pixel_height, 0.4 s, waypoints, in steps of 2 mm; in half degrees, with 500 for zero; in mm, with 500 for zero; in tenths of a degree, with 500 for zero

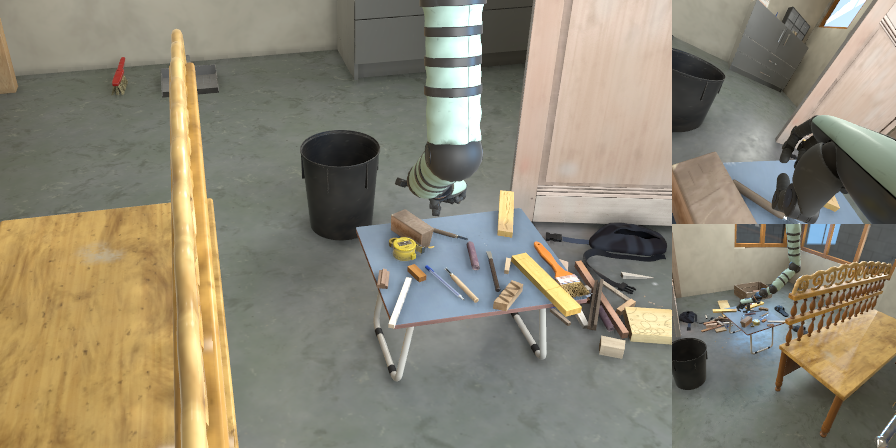R 238 991 1592, 4 96 27, 46 -26 85, 5, tips 15 32 109, 22 60 110, 5 43 74, -11 40 66, -27 38 59. Base. Camera 1330, -1 55 84, 100 2 0

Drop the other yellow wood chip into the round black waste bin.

R443219166474489501501t500500500i500500500m500500500r500500500l500500500 B500500500
